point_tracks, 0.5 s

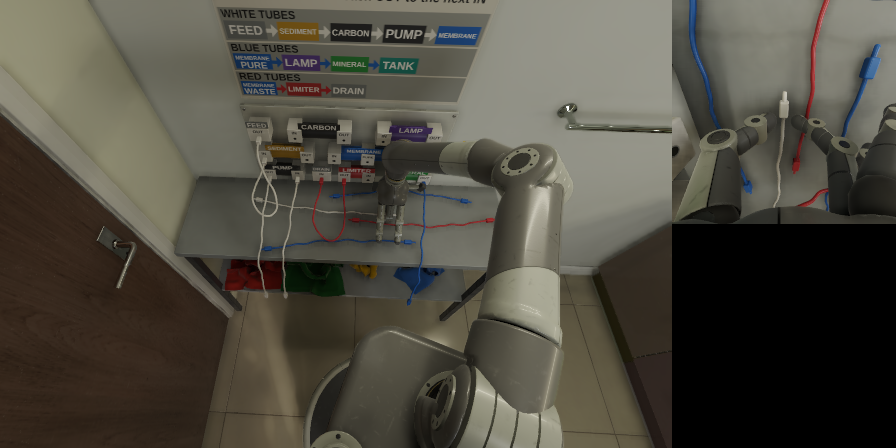R 179 -47 1143, 0 51 86, -6 86 -51, 19, tips 0 -22 176, 30 125 157, 0 20 178, -30 122 160. Base. Head 22 60. Camera 1779, 0 -50 -86
0: (391.1, 189.2, 1.040)
1: (386.0, 205.1, 1.153)
2: (386.2, 214.3, 1.133)
3: (0.000, -0.022, 0.176)
4: (0.030, 0.125, 0.157)
5: (0.000, 0.020, 0.178)
6: (-0.030, 0.122, 0.160)
base: (0.000, 0.000, 0.000)
head: (0.382, 1.044)

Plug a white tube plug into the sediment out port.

0: (390.6, 192.5, 1.055)
1: (385.9, 208.7, 1.166)
2: (386.0, 216.0, 1.151)
3: (0.000, -0.018, 0.176)
4: (0.030, 0.124, 0.156)
5: (0.000, 0.016, 0.178)
6: (-0.030, 0.126, 0.156)
